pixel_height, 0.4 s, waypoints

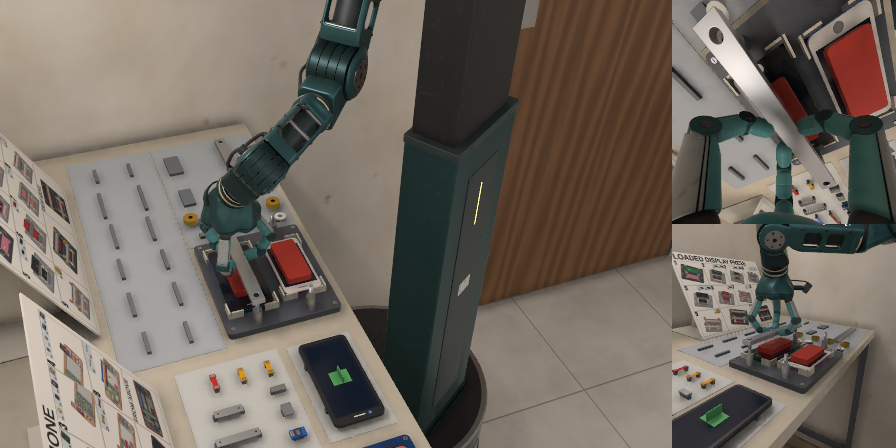R -144 971 1079, 0 100 0, 77 0 -64, 26, tips 0 -21 135, 21 12 136, -16 9 135. Base. Camera 1030, 2 63 77, 100 -3 0

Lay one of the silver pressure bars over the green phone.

R234270039500500500485t500502499i492496496m505497497 B500500500
